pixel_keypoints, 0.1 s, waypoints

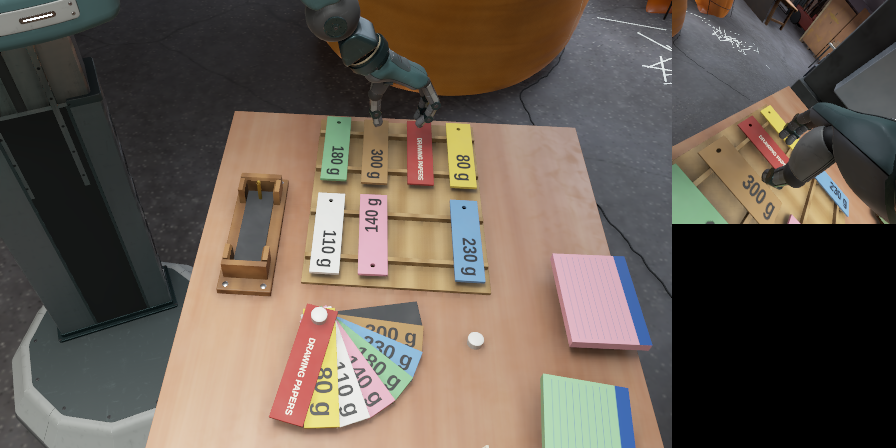R 104 -177 1030, -1 65 76, 99 -9 9, 53, tips 15 13 125, 21 81 125, 5 80 125. Base. Camera 1583, 1 -65 -76

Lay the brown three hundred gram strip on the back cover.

R567246500541341500581337500t500500500i500500500m500500500 B433503442
